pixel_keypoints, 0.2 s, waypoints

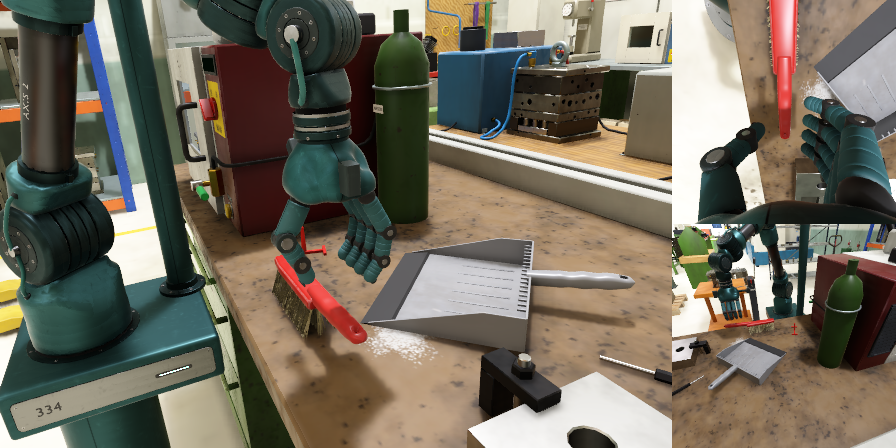R -4 45 549, 6 93 36, 91 -21 37, 45, tips 0 -33 144, 35 31 146, 12 30 146, -12 30 147, -35 31 146. Camera 1244, -6 -93 -36

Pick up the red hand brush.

R490449523476602525518584518t500505500i500496500m500495500r500495500l500495500
